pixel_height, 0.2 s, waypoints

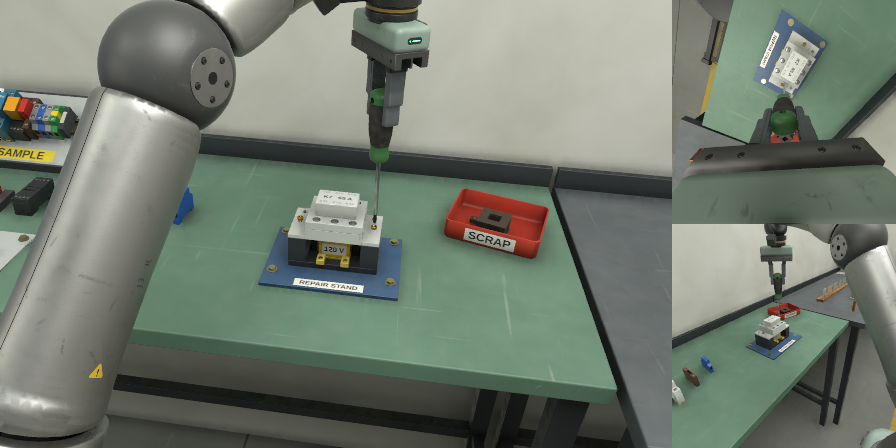R 73 292 737, 0 100 0, -44 0 90, 31. Camera 535, 2 54 84, 100 -4 0

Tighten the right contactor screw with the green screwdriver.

R381110244500441500491
